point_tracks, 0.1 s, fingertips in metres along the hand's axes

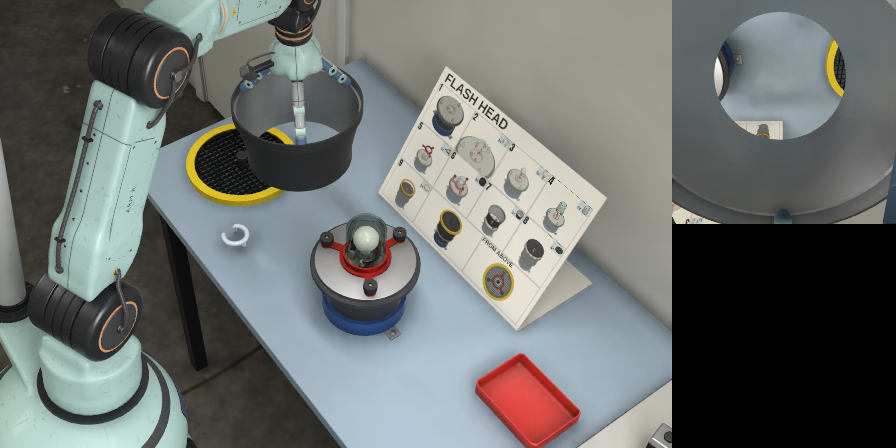R -66 -204 1613, 1 65 76, -9 -75 65, 142, tips 0 -105 130, 88 49 137, -87 49 138. Base. Camera 1408, 0 -66 -75
0: (293.8, 49.0, 1.523)
1: (299.5, 137.1, 1.561)
2: (293.8, 73.9, 1.666)
3 thumb: (0.000, -0.105, 0.130)
4 index: (0.088, 0.049, 0.137)
5 middle: (-0.087, 0.049, 0.138)
base: (0.000, 0.000, 0.000)

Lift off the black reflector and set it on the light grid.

0: (277.1, 42.7, 1.566)
1: (282.9, 128.6, 1.605)
2: (278.2, 66.9, 1.710)
3 thumb: (0.000, -0.127, 0.108)
4 index: (0.104, 0.062, 0.112)
5 middle: (-0.103, 0.062, 0.112)
